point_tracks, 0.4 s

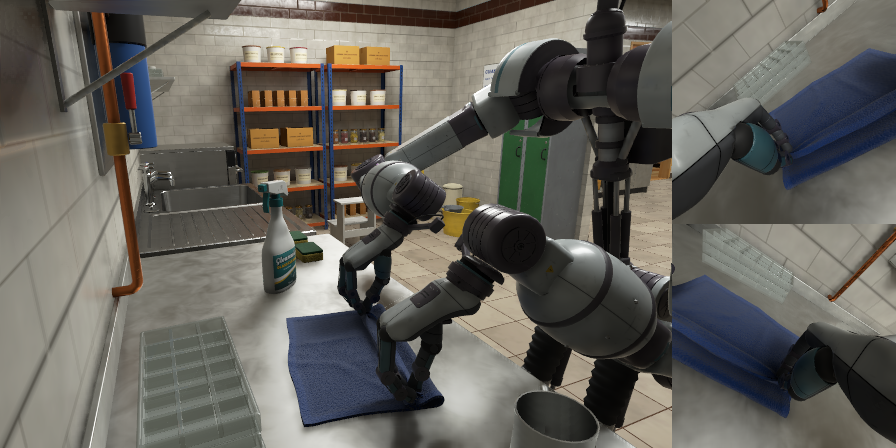R 62 168 883, 1 97 26, -98 6 -18, 0, tips 21 57 149, 28 69 154, 6 65 152. L 109 234 626, 2 97 26, 98 -7 18, 0, tips 23 -51 153, 31 -69 154, 6 -65 154. Camera 425, -2 -97 -26
0: (365.0, 248.9, 0.852)
1: (369.4, 303.3, 0.885)
2: (360.0, 304.2, 0.881)
3: (0.021, 0.057, 0.149)
4: (0.028, 0.069, 0.154)
5: (0.006, 0.065, 0.152)
10: (411.2, 307.5, 0.595)
11: (415.5, 381.0, 0.628)
12: (402.6, 382.9, 0.625)
13: (0.023, -0.051, 0.153)
14: (0.031, -0.069, 0.154)
15: (0.006, -0.065, 0.154)

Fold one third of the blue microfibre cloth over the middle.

0: (354.9, 249.7, 0.849)
1: (367.6, 303.6, 0.885)
2: (342.1, 306.0, 0.875)
3: (0.021, 0.030, 0.153)
4: (0.030, 0.084, 0.155)
5: (0.006, 0.085, 0.155)
10: (396.4, 308.4, 0.592)
11: (413.5, 380.5, 0.628)
12: (376.3, 385.9, 0.618)
13: (0.021, -0.030, 0.153)
14: (0.030, -0.085, 0.154)
15: (0.006, -0.085, 0.154)
